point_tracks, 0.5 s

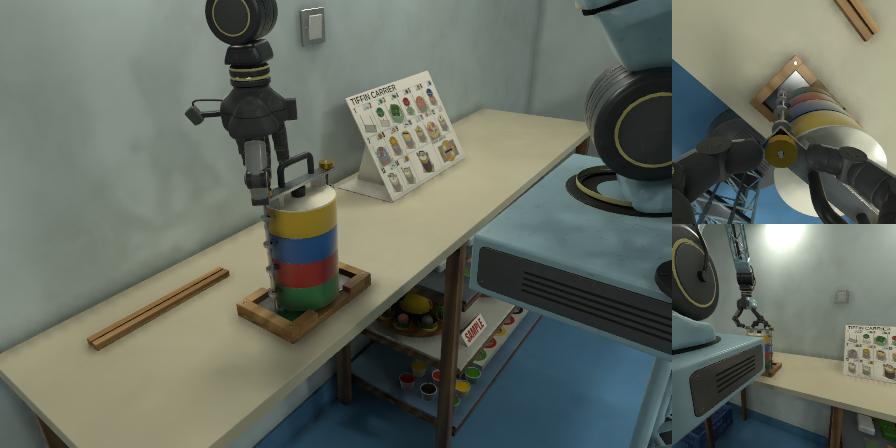R -118 -51 868, 5 89 44, -6 -44 90, 34, tips 0 -30 158, 30 120 161, 0 27 160, -30 122 159. Base. Camera 592, -4 -89 -45
0: (254.5, 120.5, 0.814)
1: (261.9, 198.8, 0.844)
2: (264.0, 185.9, 0.892)
3: (0.000, -0.030, 0.158)
4: (0.030, 0.120, 0.161)
5: (0.000, 0.027, 0.160)
6: (-0.030, 0.122, 0.159)
base: (0.000, 0.000, 0.000)

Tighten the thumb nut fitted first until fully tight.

0: (253.6, 121.0, 0.813)
1: (272.8, 196.8, 0.850)
2: (252.0, 188.8, 0.884)
4: (0.030, 0.124, 0.157)
6: (-0.030, 0.125, 0.157)
